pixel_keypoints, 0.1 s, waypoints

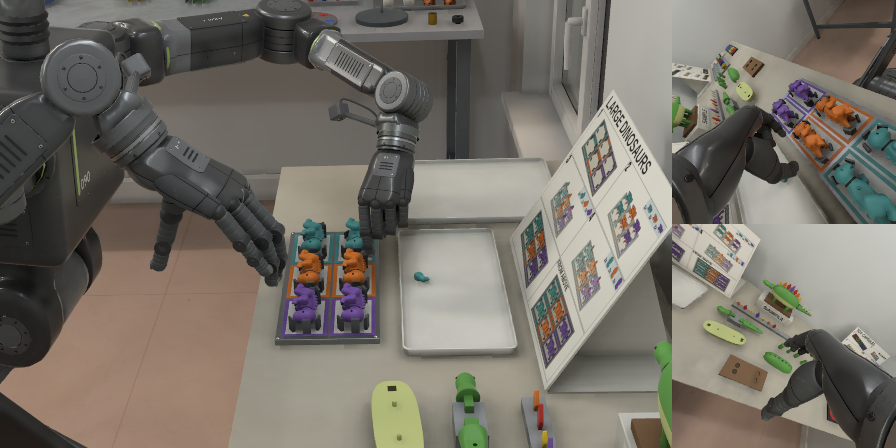R -117 37 1020, 4 89 46, 99 2 -12, 96, tips 15 -12 123, 21 106 124, 4 106 125, -13 107 122, -28 104 102. L 62 24 1587, 3 89 46, 32 -44 84, 28, tips 15 -17 124, 15 -76 125, 7 -44 74, -10 -40 66, -21 -39 60. Base. Camera 827, -4 -89 -46

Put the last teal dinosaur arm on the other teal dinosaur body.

R369388500324552500438557500 L576423503571520502583538504t500500499i500500500m500500500r500500500l500500500 B500500500
